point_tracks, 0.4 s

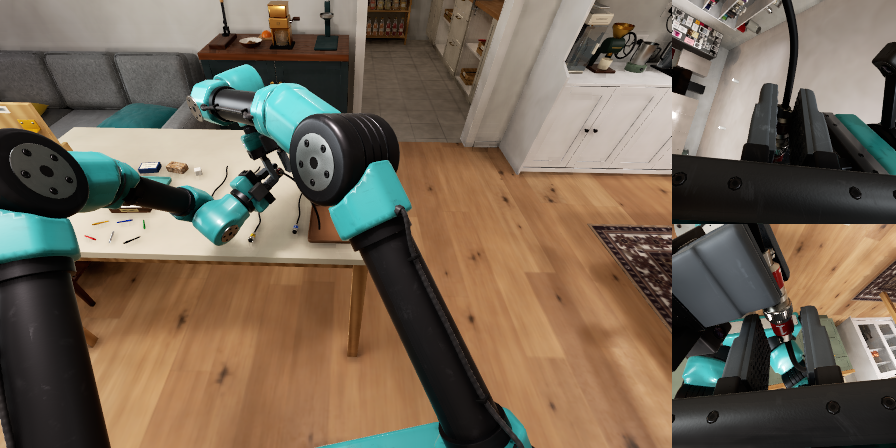R -133 -129 723, 36 82 44, 84 -49 23, 27. L -158 -134 771, 62 -71 33, -53 -69 -49, 14. Camera 703, 0 -70 -71
0: (255.5, 120.2, 0.670)
1: (270.4, 173.5, 0.717)
2: (287.9, 164.7, 0.728)
10: (238.7, 202.9, 0.731)
11: (268.7, 165.3, 0.763)
12: (277.0, 175.6, 0.779)

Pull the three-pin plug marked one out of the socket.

0: (255.5, 120.2, 0.670)
1: (275.5, 171.0, 0.720)
2: (283.0, 167.2, 0.725)
10: (238.7, 202.9, 0.731)
11: (270.4, 167.4, 0.766)
12: (275.4, 173.6, 0.776)
